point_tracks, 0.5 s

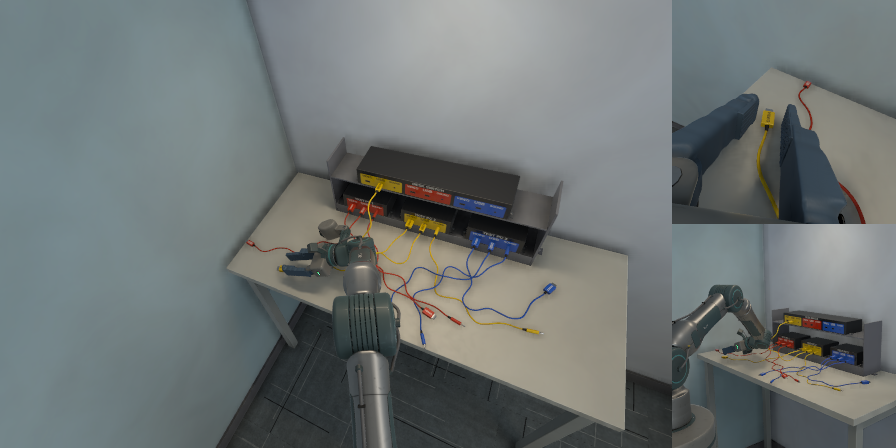R -139 106 1108, -85 11 51, 26 -77 58, 32. Base. Camera 945, -13 -63 -77
0: (322.3, 255.0, 1.047)
1: (287.1, 264.4, 1.093)
2: (292.7, 250.4, 1.124)
base: (0.000, 0.000, 0.000)

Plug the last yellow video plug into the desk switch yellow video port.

0: (315.4, 259.9, 1.071)
1: (281.3, 269.1, 1.117)
2: (286.7, 255.6, 1.147)
